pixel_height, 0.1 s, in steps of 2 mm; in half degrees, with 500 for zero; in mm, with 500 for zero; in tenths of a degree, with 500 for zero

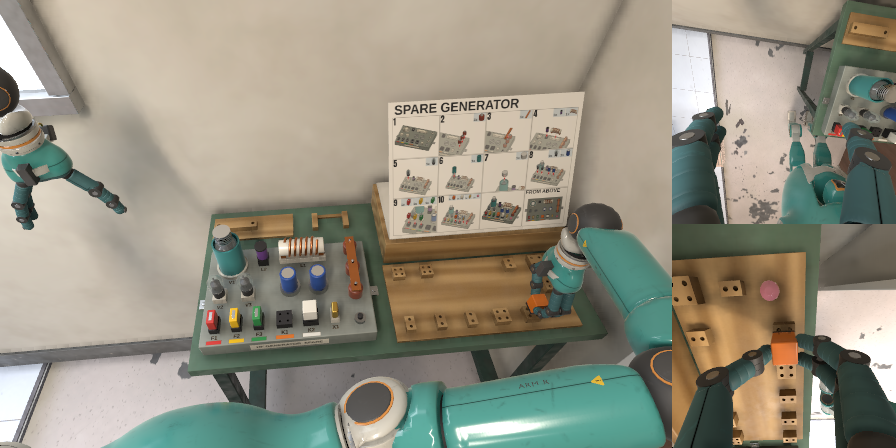R 412 727 430, 0 100 1, 9 1 -100, 21, tips 0 -19 144, 12 20 146, -12 20 146. L -461 511 480, 0 100 0, 99 0 17, 126, tips 0 75 145, 12 -74 147, -12 -74 147. Base. Camera 1621, -1 75 66, 100 1 0

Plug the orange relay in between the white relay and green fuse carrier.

R531294457500500500485t500530483i500474489m500474489 L072211555 B500500500
